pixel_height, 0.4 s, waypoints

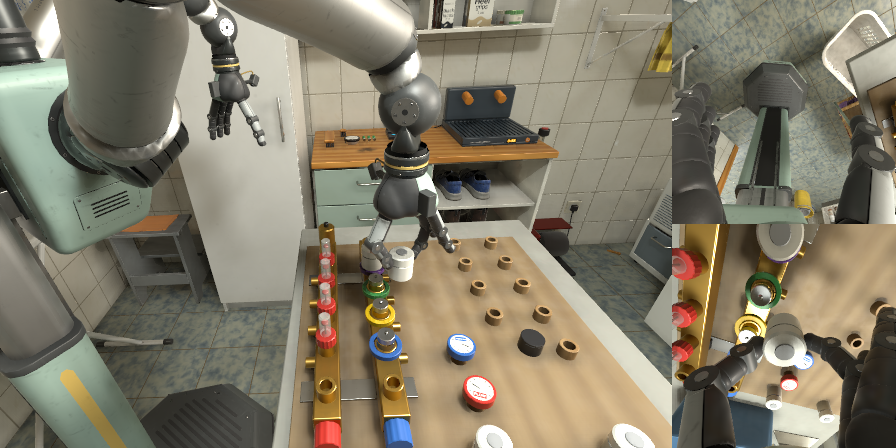R 90 332 442, 1 100 0, 88 -1 47, 33, tips 0 -26 144, 23 89 140, 0 25 146, -23 83 144. L -252 243 843, 0 100 0, 83 0 -56, 126, tips 0 76 145, 23 -74 147, 0 -74 147, -23 -74 147. Base. Camera 482, -2 52 85, 100 4 0

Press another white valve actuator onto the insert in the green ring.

R376252142500514501485t500520493i500500500m500470488r500505496 L238134239 B500500500
